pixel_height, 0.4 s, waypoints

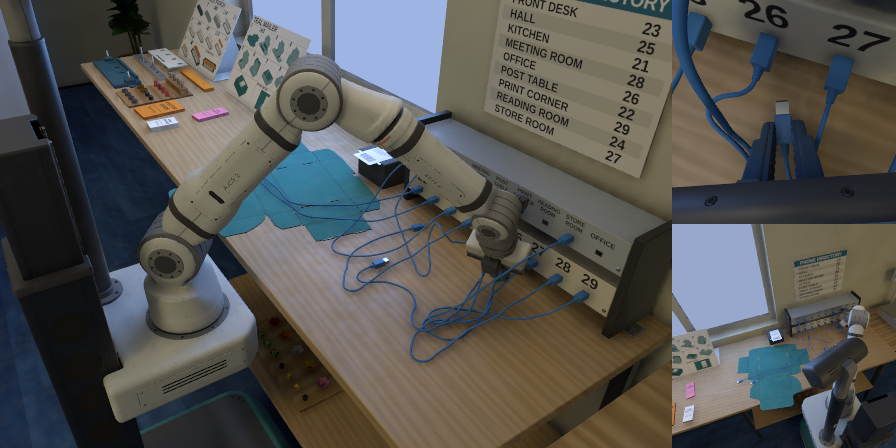R 334 699 894, 27 88 40, 82 1 -57, 14. Base. Camera 745, 0 55 84, 100 0 0

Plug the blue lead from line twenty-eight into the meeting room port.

R498228164500525500486 B500500500
